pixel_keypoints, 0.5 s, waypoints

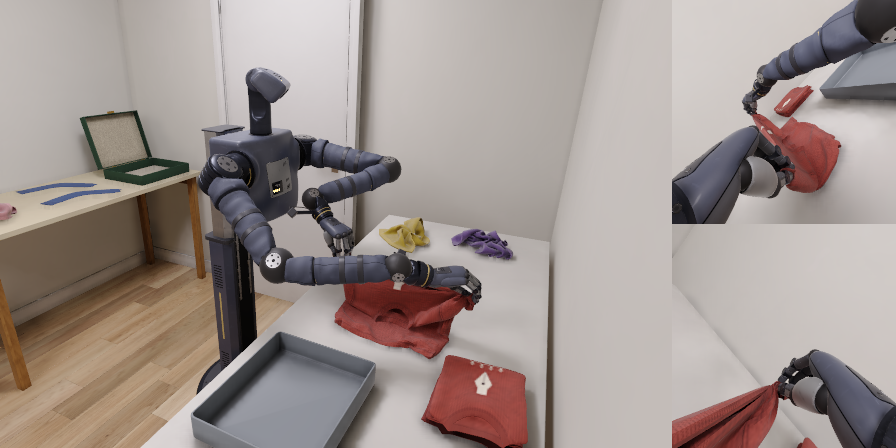R 349 196 1159, 56 76 34, 83 -54 -15, 0, tips 18 57 121, 21 71 126, 3 62 125, -13 62 122, -27 64 109. L 10 112 1361, 16 98 15, -63 -1 78, 0, tips 13 -42 124, 21 -51 126, 2 -49 126, -13 -47 122, -28 -49 109. Base. Camera 742, 2 -93 -36

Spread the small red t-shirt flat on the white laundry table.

R612572555628619553634615553t501520488i499483496m501492497l500500500 L503510543506562546510563547t506471485i498519492m503510495r500500500l500499500 B500500500
